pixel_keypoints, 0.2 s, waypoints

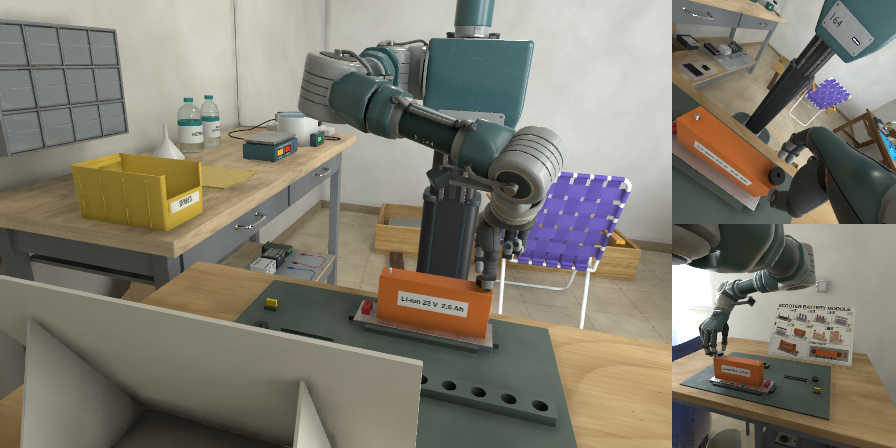R 233 77 700, -2 94 35, 23 -33 91, 42, tips 15 18 125, 23 75 125, 6 75 125, -10 41 66, -21 39 59. Base. Camera 1250, 4 -94 -35

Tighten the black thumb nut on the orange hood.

R659462499658586502638561496t500500500i500500500m500500500r500500500l500500500 B500500500
